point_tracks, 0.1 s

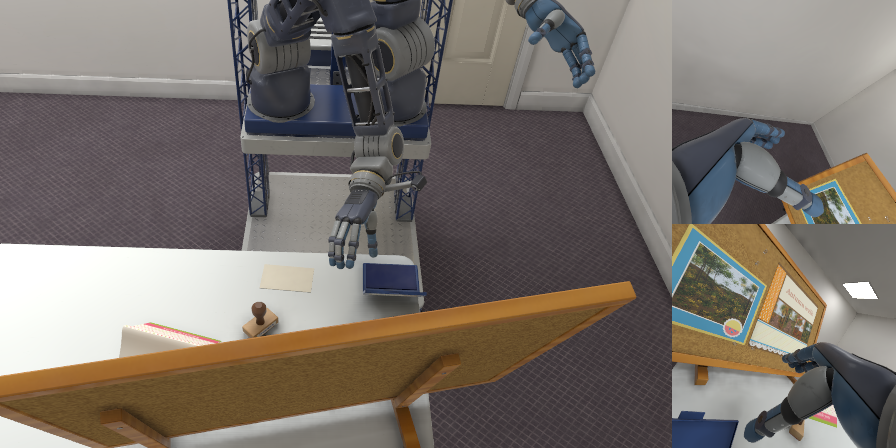R 41 57 1002, 2 99 13, -50 12 -86, 81, tips 13 -11 103, 18 86 105, 3 89 105, -11 90 102. L 340 -254 883, -30 76 -57, -87 -47 -17, 81, tips 13 10 103, 18 -89 104, 3 -89 105, -11 -90 102. Camera 904, 3 -69 -72
0: (358.0, 186.2, 0.986)
1: (372.2, 251.5, 1.045)
2: (344.8, 261.4, 0.959)
3: (0.013, -0.011, 0.103)
4: (0.018, 0.086, 0.105)
5: (0.003, 0.089, 0.105)
6: (-0.011, 0.090, 0.102)
10: (566.7, 10.6, 0.951)
11: (533.4, 37.5, 0.875)
12: (587.0, 71.9, 0.891)
13: (0.013, 0.010, 0.103)
14: (0.018, -0.089, 0.104)
15: (0.003, -0.089, 0.105)
16: (-0.011, -0.090, 0.102)

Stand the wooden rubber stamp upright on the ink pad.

0: (321.9, 184.3, 0.974)
1: (344.9, 248.5, 1.032)
2: (309.0, 261.4, 0.953)
3: (0.012, -0.010, 0.104)
4: (0.018, 0.089, 0.104)
6: (-0.011, 0.089, 0.102)
10: (566.6, 10.6, 0.951)
11: (533.5, 37.5, 0.875)
12: (587.1, 71.9, 0.891)
